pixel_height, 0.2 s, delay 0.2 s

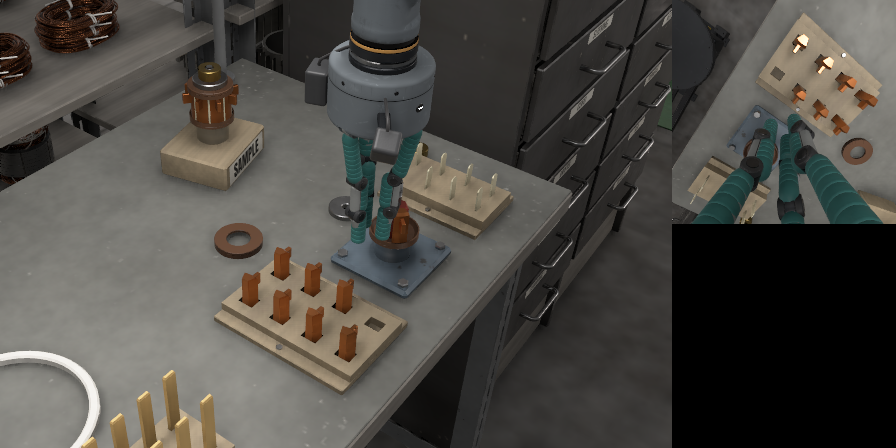R 60 574 721, 0 100 0, -72 0 -70, 16. Camera 689, 3 62 78, 100 -4 0

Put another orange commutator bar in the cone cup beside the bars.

R357253080500584500500
